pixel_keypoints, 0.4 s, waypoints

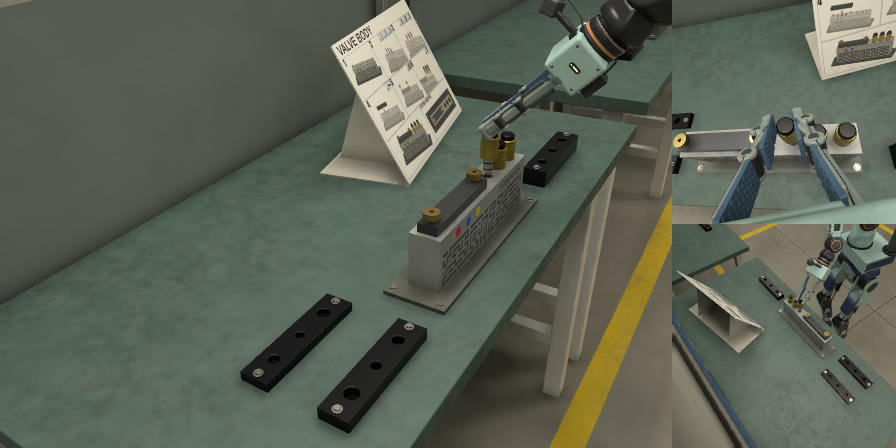R 250 -159 990, -61 50 62, 40 -48 78, 23. Base. Camera 1410, -5 -86 -51

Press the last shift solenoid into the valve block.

R721285507656363511660351502 B500500500
